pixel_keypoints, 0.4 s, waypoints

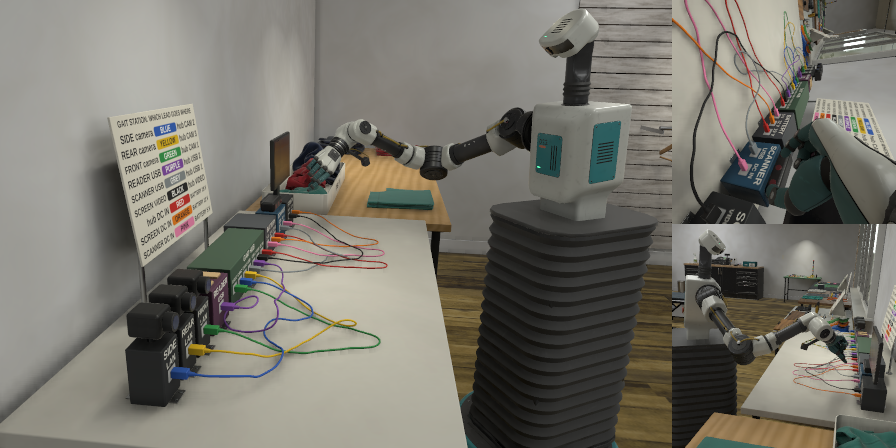R -79 -121 1678, -68 71 20, -1 27 -96, 25, tips 15 19 124, 15 75 125, 6 43 74, -10 40 66, -21 39 59. Base. Camera 1325, 2 -96 -28

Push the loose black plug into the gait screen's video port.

done
